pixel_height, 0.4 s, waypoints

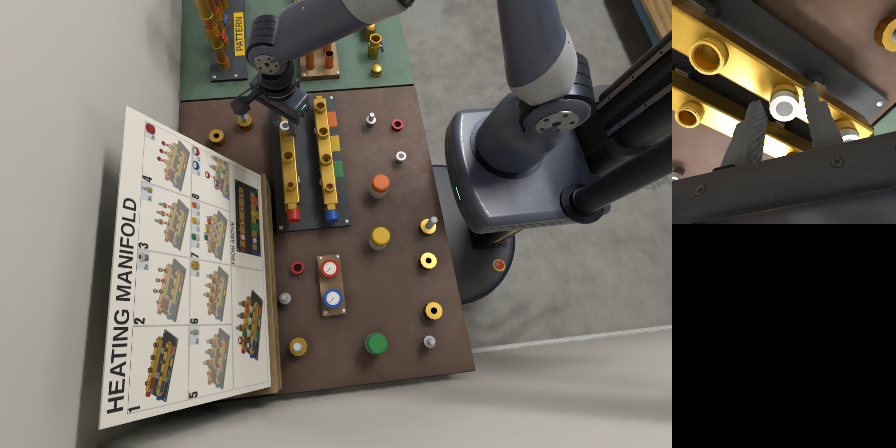R -90 694 458, 1 100 0, -83 1 56, 35. Base. Camera 801, 3 95 31, 100 -3 0

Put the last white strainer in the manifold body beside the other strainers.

R284122112500499501500 B500500500
